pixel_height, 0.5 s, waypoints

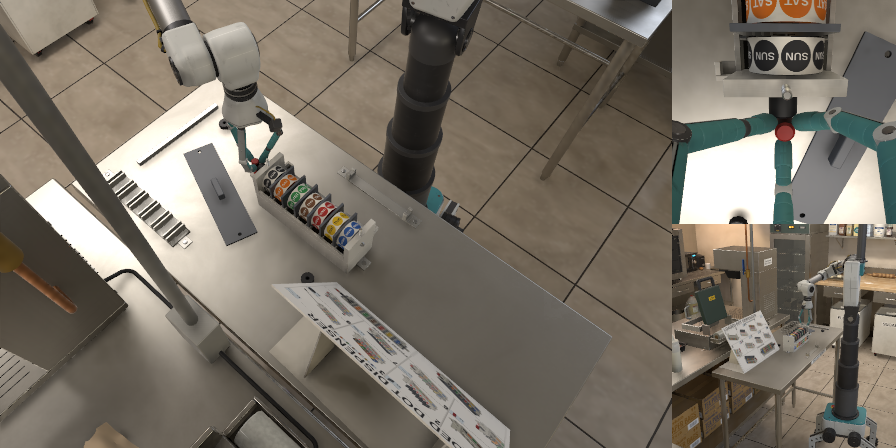R -161 908 650, 0 100 -4, -94 -1 -34, 14, tips 0 -13 199, 12 7 199, -12 6 200. Base. Camera 998, 1 88 48, 100 -1 0

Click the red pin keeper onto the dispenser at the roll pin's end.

R254160092500500500513t500491500i506503500m493504499 B500500500
